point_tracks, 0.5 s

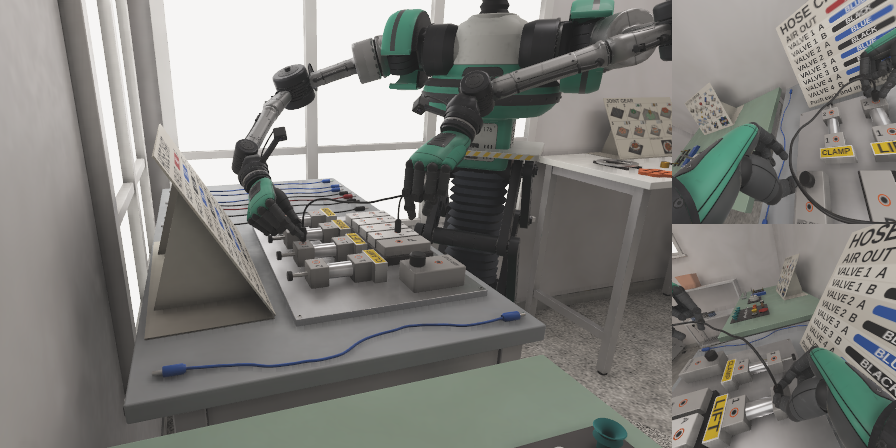R -71 14 886, 70 71 5, -21 27 -94, 0, tips 15 36 124, 16 58 126, 7 45 62, -10 43 56, -22 42 51. L 142 -24 768, -9 96 27, 70 -14 70, 14, tips 15 -26 124, 15 -68 126, 7 -44 74, -10 -40 66, -21 -39 60. Base. Camera 365, 0 -95 -31
0: (254.7, 186.5, 0.880)
1: (300.0, 228.8, 0.896)
2: (297.0, 231.8, 0.877)
3: (0.015, 0.036, 0.124)
4: (0.016, 0.058, 0.126)
5: (0.007, 0.045, 0.062)
6: (-0.010, 0.043, 0.056)
7: (-0.022, 0.042, 0.051)
10: (429.0, 137.0, 0.735)
11: (424.6, 207.6, 0.780)
12: (413.0, 210.0, 0.755)
13: (0.015, -0.026, 0.124)
14: (0.015, -0.068, 0.126)
15: (0.007, -0.044, 0.074)
16: (-0.010, -0.040, 0.066)
17: (-0.021, -0.039, 0.060)
base: (0.000, 0.000, 0.000)

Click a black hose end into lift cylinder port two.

0: (255.6, 191.7, 0.885)
1: (300.6, 233.8, 0.900)
2: (297.7, 236.9, 0.882)
3: (0.017, 0.065, 0.110)
4: (0.021, 0.030, 0.112)
5: (0.006, 0.045, 0.062)
7: (-0.021, 0.042, 0.050)
10: (428.7, 137.3, 0.734)
11: (424.3, 207.9, 0.779)
12: (412.8, 210.2, 0.755)
16: (-0.010, -0.040, 0.065)
17: (-0.021, -0.039, 0.059)
